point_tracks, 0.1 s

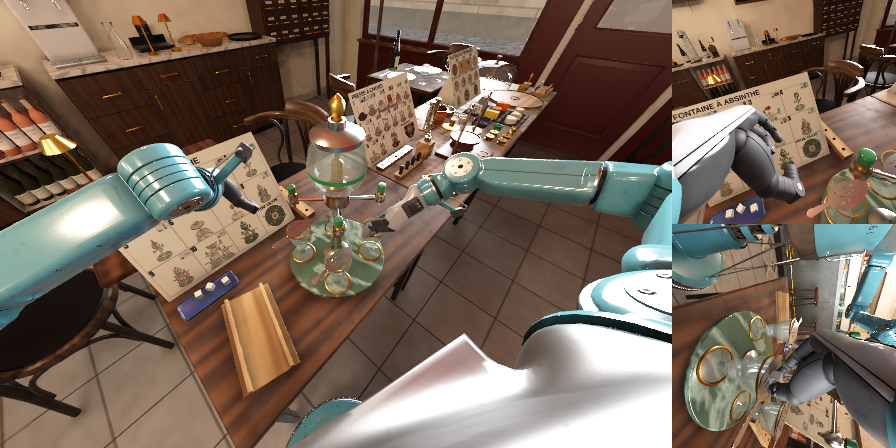R 104 -3 583, -49 15 86, -68 55 -48, 5, tips 15 32 125, 16 61 126, 7 44 64. L -192 -51 483, 36 32 88, 72 50 -48, 25, tips 16 -19 106, 16 -74 108, 6 -44 74. Base. Camera 573, 0 -67 -74
0: (410.6, 212.9, 0.480)
1: (377.7, 219.1, 0.589)
2: (371.9, 224.5, 0.577)
3: (0.015, 0.032, 0.125)
4: (0.016, 0.061, 0.126)
5: (0.007, 0.044, 0.064)
10: (195.7, 170.3, 0.378)
11: (251.7, 204.3, 0.473)
12: (240.6, 194.8, 0.494)
13: (0.016, -0.019, 0.106)
14: (0.016, -0.074, 0.108)
15: (0.006, -0.044, 0.074)
base: (0.000, 0.000, 0.000)

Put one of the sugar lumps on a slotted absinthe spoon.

0: (410.7, 212.7, 0.479)
1: (378.0, 218.8, 0.589)
2: (371.6, 224.6, 0.576)
3: (0.015, 0.030, 0.125)
4: (0.016, 0.063, 0.126)
10: (195.6, 170.3, 0.378)
11: (251.7, 204.3, 0.473)
12: (240.6, 194.8, 0.494)
